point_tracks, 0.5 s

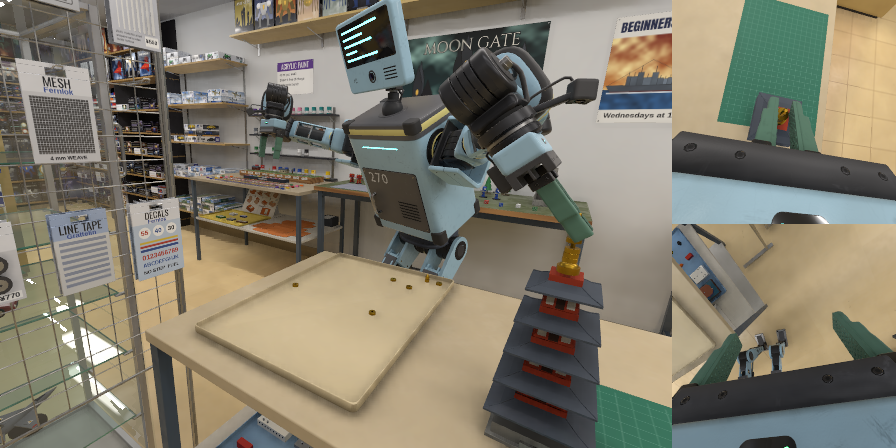R -239 -247 1218, -17 98 14, -58 -21 78, 110. L 284 4 400, 50 85 -16, -58 19 -80, 14. Base. Camera 386, 3 -97 -25
0: (272.6, 119.4, 1.201)
1: (276.1, 154.7, 1.167)
2: (260.4, 152.7, 1.269)
10: (516.6, 143.6, 0.419)
11: (576.9, 229.6, 0.387)
12: (577.2, 223.8, 0.414)
base: (0.000, 0.000, 0.000)

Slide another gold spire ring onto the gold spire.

10: (515.3, 149.3, 0.422)
11: (575.2, 233.9, 0.394)
12: (575.4, 230.3, 0.410)
